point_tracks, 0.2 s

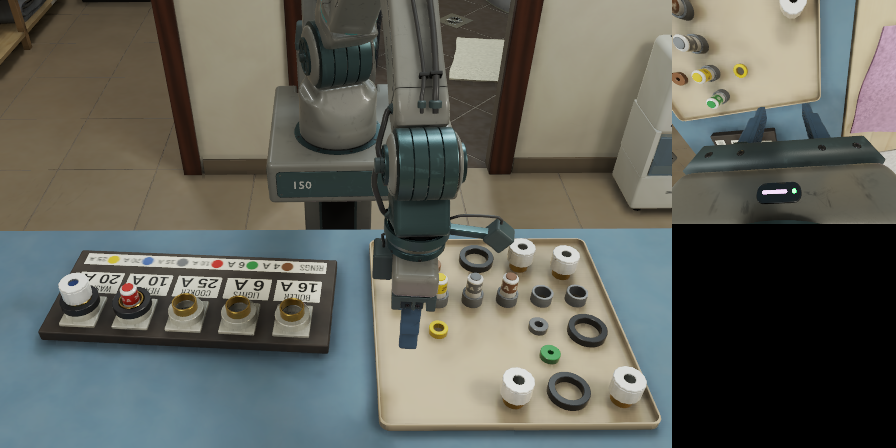R 86 114 793, 0 78 63, -8 63 -77, 51. Base. Camera 710, -1 -77 -64
0: (414.5, 242.4, 0.717)
1: (407.0, 297.3, 0.820)
2: (407.3, 341.3, 0.766)
base: (0.000, 0.000, 0.000)

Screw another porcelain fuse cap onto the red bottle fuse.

0: (468.6, 252.1, 0.704)
1: (452.7, 306.5, 0.808)
2: (461.3, 352.1, 0.753)
